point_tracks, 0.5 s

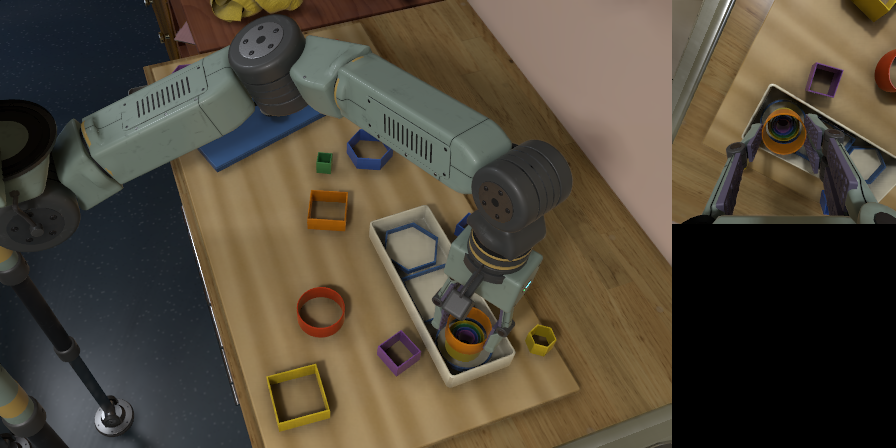R 161 119 843, -5 63 77, -78 -50 37, 52. Base. Camera 1727, 1 -60 -80
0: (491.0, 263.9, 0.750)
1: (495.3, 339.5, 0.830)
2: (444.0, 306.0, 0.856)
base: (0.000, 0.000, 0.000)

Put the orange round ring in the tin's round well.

0: (487.1, 276.1, 0.769)
1: (490.9, 348.1, 0.850)
2: (442.5, 316.3, 0.875)
